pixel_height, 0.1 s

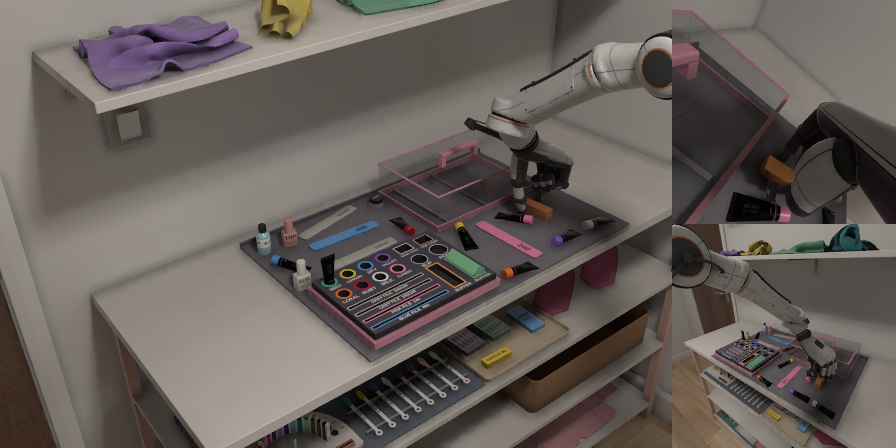R 410 892 1523, 0 100 0, 75 0 66, 19, tips 21 38 177, 22 95 178, 9 61 106, -14 57 94, -31 55 84. Base. Camera 931, -2 52 85, 100 5 0

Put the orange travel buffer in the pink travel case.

R530199039500500500491t501505500i500495500m500500500r500500500l500500500
